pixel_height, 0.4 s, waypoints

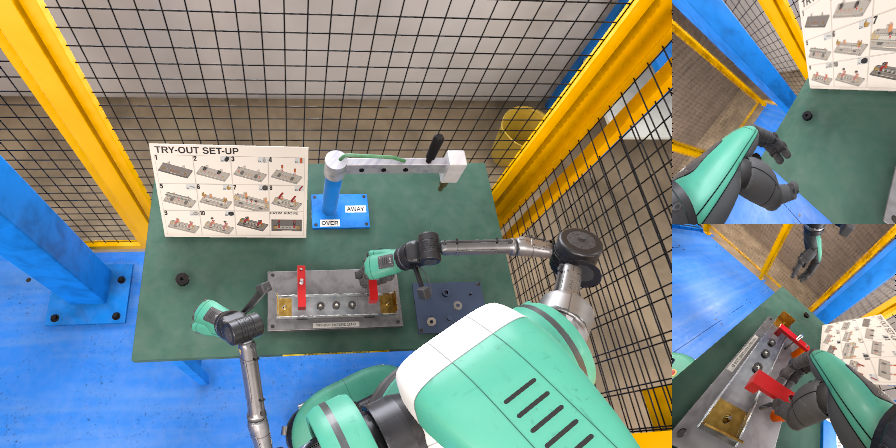R 198 1206 427, 0 100 1, -100 0 -5, 16, tips 15 33 123, 23 64 125, 5 64 125, -10 42 56, -22 42 51. L -193 1168 302, 0 100 0, 87 1 -49, 33, tips 15 -23 125, 23 -71 125, 6 -71 126, -10 -40 66, -21 -39 59. Base. Camera 1336, 7 89 44, 100 -8 0

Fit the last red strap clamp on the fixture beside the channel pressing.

R373281128498499500485t502527488i498486495m500485494r500500500l501499500 L217320169t500500500r500500499l500500500 B500500500
